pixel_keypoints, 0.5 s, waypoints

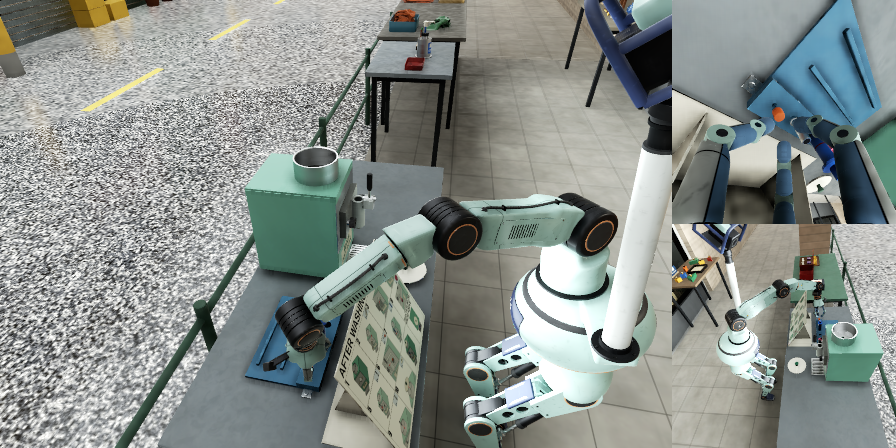R -64 327 1049, 3 55 84, -3 -83 55, 26, tips 0 -21 146, 18 11 146, -18 11 146. Base. Camera 1714, -4 -80 -59

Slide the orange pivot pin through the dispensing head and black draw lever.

R469690522473723523473700517t500506498i494496497m507496497
